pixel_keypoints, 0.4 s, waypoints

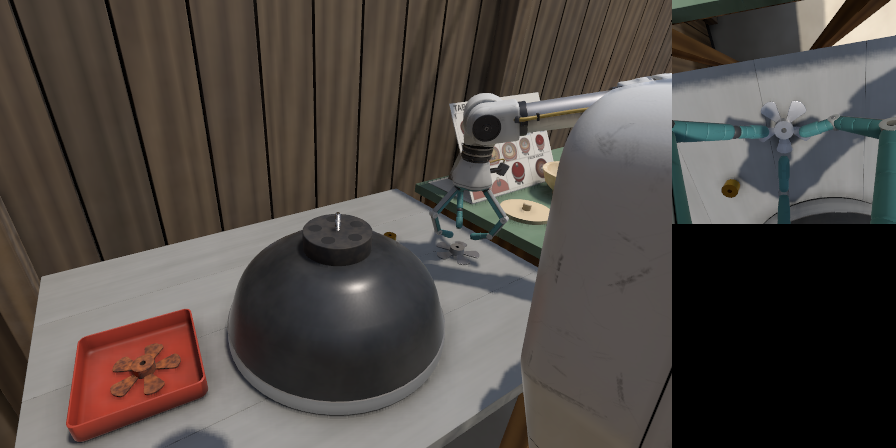R 286 42 874, -1 87 48, -15 48 -87, 44, tips 0 -28 167, 24 14 168, -24 14 168. Base. Camera 487, 1 -87 -49

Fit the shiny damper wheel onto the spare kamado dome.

R627476519616531521621555515t500500500i500500500m500500500
